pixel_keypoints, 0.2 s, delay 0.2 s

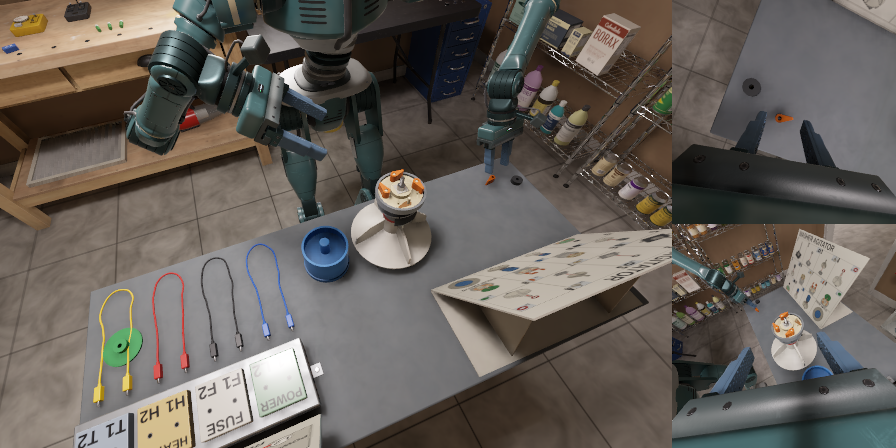R -29 -151 490, 84 28 46, 2 83 -55, 88. L 443 -163 824, 22 78 58, -87 43 -25, 48. Base. Camera 676, -3 -55 -83

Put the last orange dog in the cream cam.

R410309500 L658367535645433533662420533
